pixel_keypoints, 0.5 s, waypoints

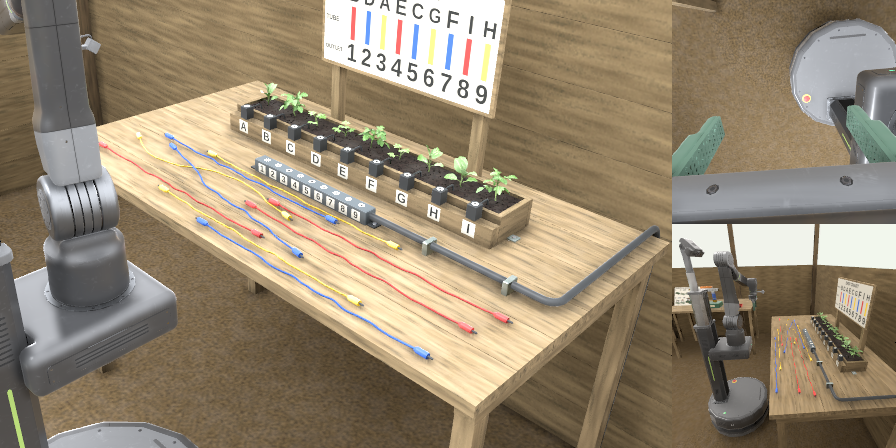R -577 -221 1621, -4 87 50, 73 36 -58, 110. Base. Camera 866, 4 -87 -50

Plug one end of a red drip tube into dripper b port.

R219261498211330498243356498 B510507490
